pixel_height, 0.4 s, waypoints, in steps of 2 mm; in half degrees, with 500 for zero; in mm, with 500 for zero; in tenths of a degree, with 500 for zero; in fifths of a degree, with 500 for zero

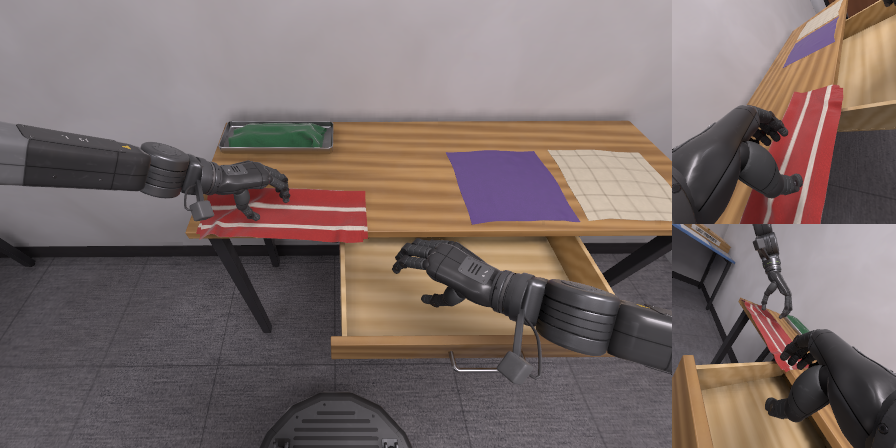R 135 473 238, -37 89 27, -65 -46 60, 57, tips 15 11 124, 21 83 125, 4 83 125, -12 84 121, -27 86 109. L -143 487 427, 22 97 12, -80 25 -55, 58, tips 15 -10 124, 21 -83 125, 4 -83 125, -13 -84 121, -28 -86 110. Base. Head 0 50. Camera 1379, 0 79 61, 100 0 0

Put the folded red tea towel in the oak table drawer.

R337236451485455473501t500500500i500501501m500500500r500500500l500500500 L273189445492539514500t500500500i500500500m500500500r500500500l500501500 B500500500
